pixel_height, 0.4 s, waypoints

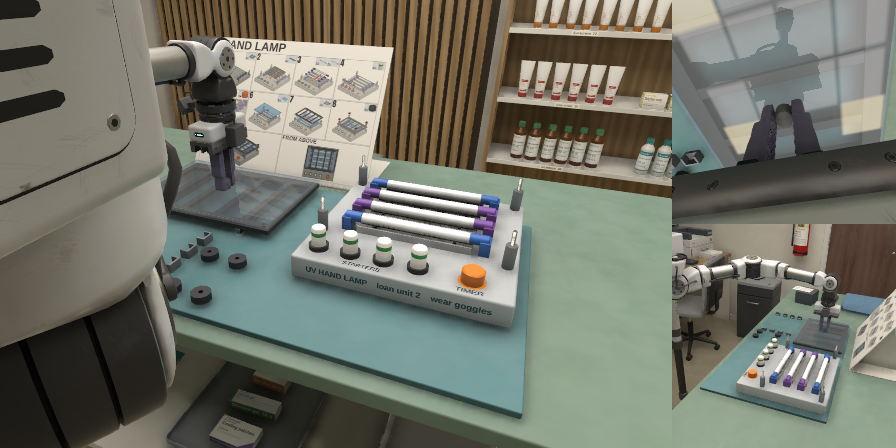R -208 345 798, 0 100 -1, 37 1 93, 17. Base. Camera 394, 0 48 88, 100 -1 0

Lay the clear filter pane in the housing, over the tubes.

R225145120500500500483 B500500500
